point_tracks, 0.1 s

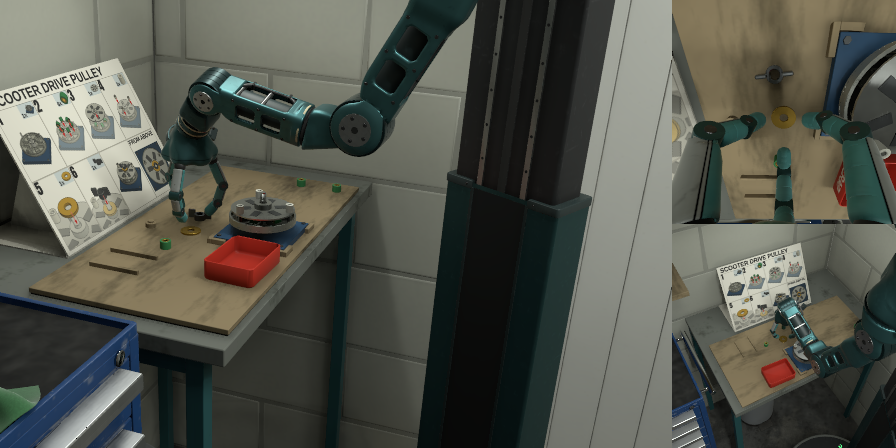R -268 -29 1475, -5 93 37, 69 30 -66, 50, tips 0 -33 153, 29 16 152, -29 17 153. Base. Camera 594, 6 -93 -37
0: (188.7, 144.5, 1.430)
1: (178.9, 201.9, 1.498)
2: (200.6, 212.8, 1.452)
3: (0.000, -0.033, 0.153)
4: (0.029, 0.016, 0.152)
5: (-0.029, 0.017, 0.153)
base: (0.000, 0.000, 0.000)

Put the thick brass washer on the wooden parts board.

0: (188.8, 149.0, 1.433)
1: (179.0, 206.2, 1.500)
2: (200.6, 217.2, 1.454)
4: (0.029, 0.016, 0.153)
